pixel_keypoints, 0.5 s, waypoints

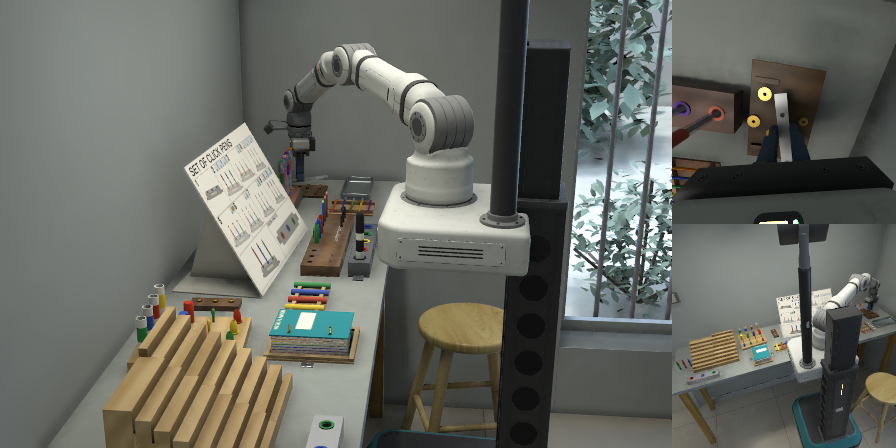R -104 -139 2618, 1 95 32, -13 -32 94, 16. Base. Camera 1531, 0 -95 -32

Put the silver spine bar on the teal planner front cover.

R465310483464373485465370482 B500500500
